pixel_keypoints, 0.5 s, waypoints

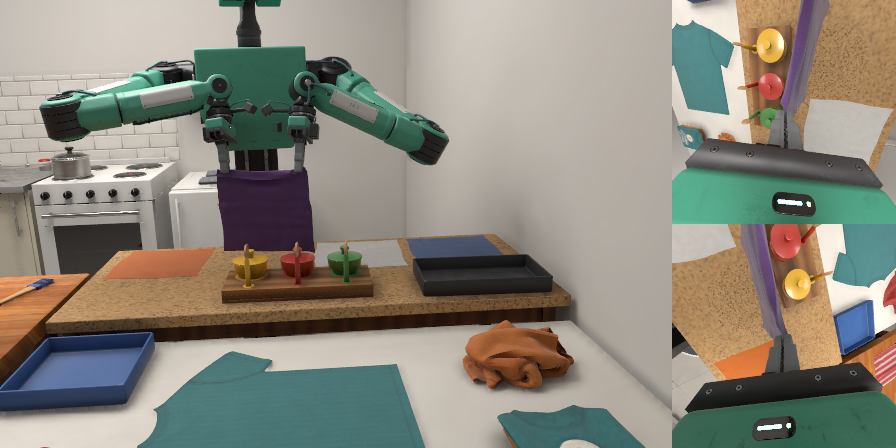R -286 -142 1504, 12 99 -9, -12 -7 -99, 2. L -95 -143 1484, -6 100 -6, 12 7 99, 2. Base. Camera 503, -3 -97 -25

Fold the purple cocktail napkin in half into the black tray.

R384349500389417497388416502 L465346500462416497461414502 B518505560
